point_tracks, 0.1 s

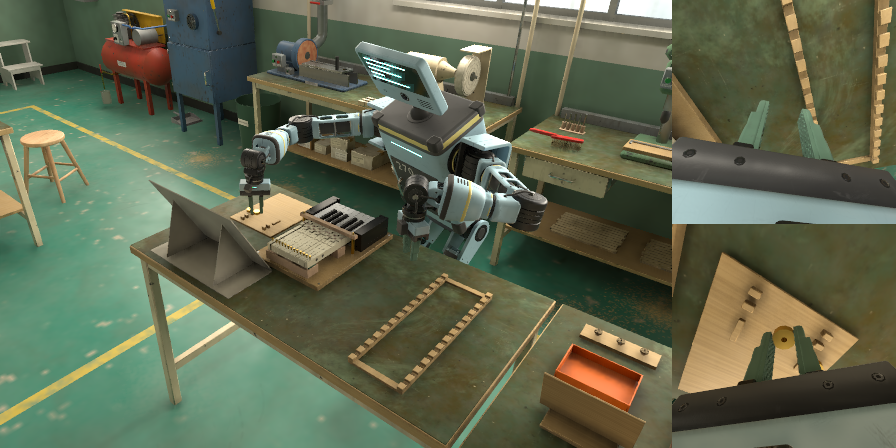R -302 -53 1999, -2 87 50, -100 3 -8, 24. L 221 86 1567, -1 86 50, 35 48 -81, 37. Base. Camera 1032, 1 -86 -50
0: (253.8, 180.5, 1.939)
1: (261.5, 208.9, 2.001)
2: (249.8, 209.2, 1.997)
10: (412.7, 216.8, 1.507)
11: (413.6, 256.7, 1.544)
12: (404.8, 246.9, 1.590)
base: (0.000, 0.000, 0.000)

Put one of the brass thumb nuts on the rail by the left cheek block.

0: (263.8, 170.8, 1.891)
1: (268.0, 199.8, 1.955)
2: (262.9, 200.9, 1.947)
10: (412.9, 216.8, 1.507)
11: (413.7, 256.7, 1.544)
12: (405.0, 246.9, 1.590)
